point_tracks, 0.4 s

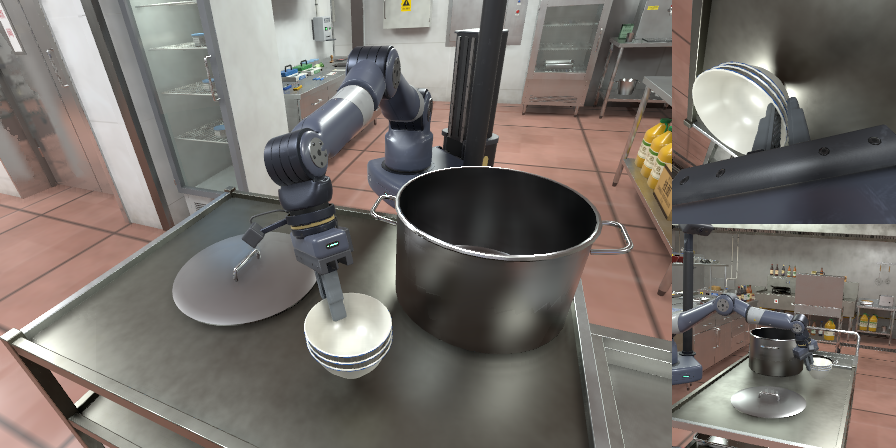R -1 125 538, 23 96 17, -39 -7 92, 11. Camera 1363, -6 -85 -51
0: (314.1, 229.9, 0.518)
1: (338.3, 311.2, 0.524)
2: (330.1, 305.2, 0.552)

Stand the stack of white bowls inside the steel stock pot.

0: (320.5, 163.2, 0.483)
1: (344.9, 250.6, 0.494)
2: (338.7, 248.5, 0.513)
